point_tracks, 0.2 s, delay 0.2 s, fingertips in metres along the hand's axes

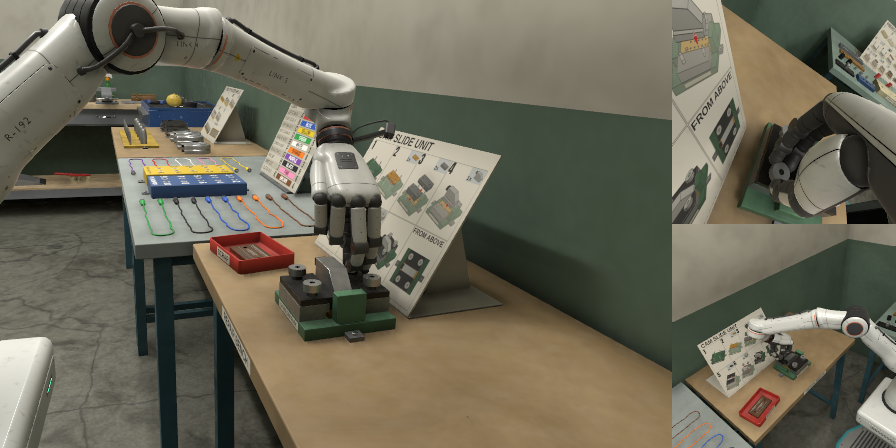R 32 59 974, -4 96 27, 25 27 -93, 16, tips 17 48 176, 34 83 177, 9 87 177, -14 58 85, -30 58 77. Base. Camera 389, 4 -96 -26
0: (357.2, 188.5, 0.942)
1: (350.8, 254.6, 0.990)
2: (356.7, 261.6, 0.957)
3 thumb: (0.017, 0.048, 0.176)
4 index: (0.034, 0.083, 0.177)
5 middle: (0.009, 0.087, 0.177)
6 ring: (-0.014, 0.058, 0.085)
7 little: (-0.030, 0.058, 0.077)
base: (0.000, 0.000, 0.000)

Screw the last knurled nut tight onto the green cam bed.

0: (357.4, 188.6, 0.941)
1: (353.8, 256.2, 0.983)
2: (352.9, 260.1, 0.963)
3 thumb: (0.025, 0.072, 0.168)
4 index: (0.032, 0.075, 0.174)
5 middle: (0.008, 0.077, 0.173)
6 ring: (-0.014, 0.060, 0.081)
7 little: (-0.030, 0.059, 0.073)
